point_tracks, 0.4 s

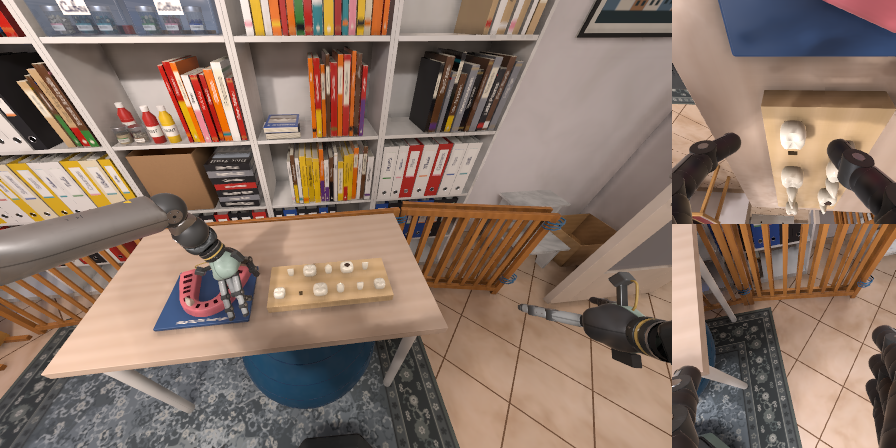R 506 192 508, 9 11 99, 100 1 -9, 126, tips 0 -75 145, 23 74 147, 0 74 147, -23 74 147. L -253 181 684, 41 70 59, -1 -64 77, 67, tips 0 43 145, 23 -102 129, 0 -41 146, -23 -102 129. Base. Camera 1442, 0 -75 -66
0: (624.9, 328.2, 0.389)
1: (526.8, 307.8, 0.515)
2: (598.2, 311.0, 0.501)
3: (0.000, -0.075, 0.145)
4: (0.023, 0.074, 0.147)
5: (0.000, 0.074, 0.147)
6: (-0.023, 0.074, 0.147)
10: (222.7, 259.2, 0.614)
11: (254.4, 271.8, 0.717)
12: (246.5, 296.2, 0.651)
13: (0.000, 0.043, 0.145)
14: (0.023, -0.102, 0.129)
15: (0.000, -0.041, 0.146)
16: (-0.023, -0.102, 0.129)
base: (0.000, 0.000, 0.000)

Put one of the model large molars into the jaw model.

0: (624.8, 328.2, 0.389)
1: (526.8, 307.8, 0.515)
2: (598.2, 311.0, 0.501)
10: (260.7, 258.9, 0.617)
11: (285.0, 268.7, 0.728)
12: (285.4, 292.6, 0.662)
14: (0.023, -0.102, 0.130)
16: (-0.023, -0.102, 0.130)
